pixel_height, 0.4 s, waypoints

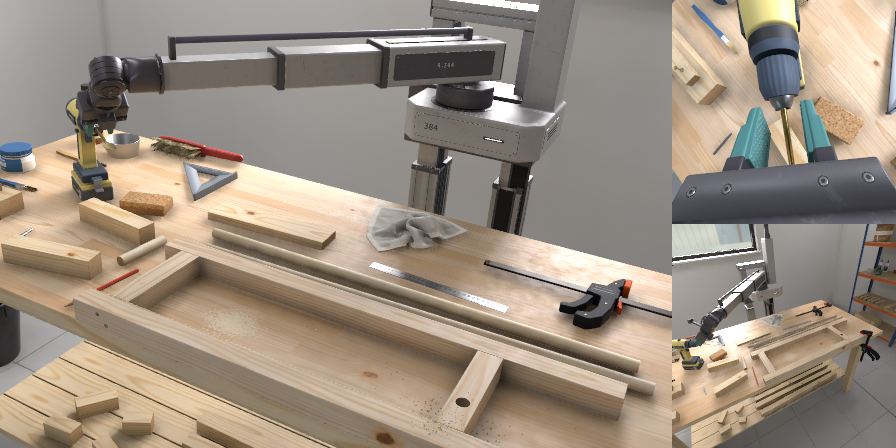R -498 522 1497, -34 76 56, 86 0 52, 34. Camera 740, 2 44 90, 100 -5 0

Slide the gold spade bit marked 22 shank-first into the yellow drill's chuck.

R098122223500500500510
